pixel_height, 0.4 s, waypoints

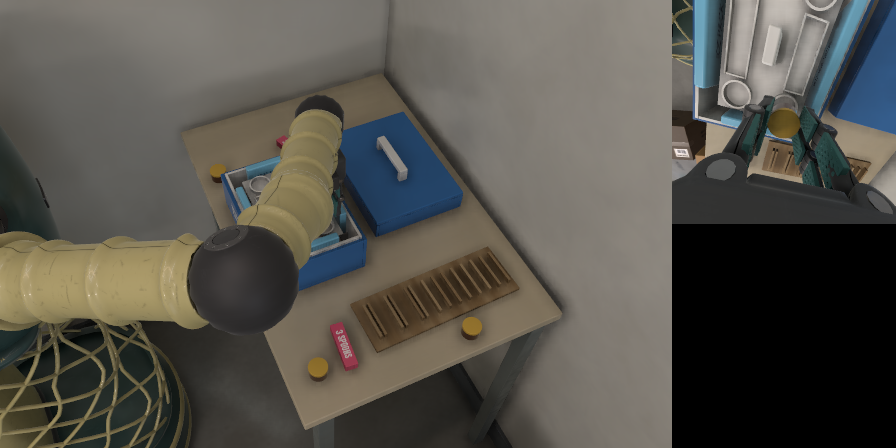R -25 992 805, 0 100 1, 91 0 41, 35. Base. Camera 1161, 0 79 61, 100 0 0

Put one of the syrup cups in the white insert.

R322209151499500500491 B500500500
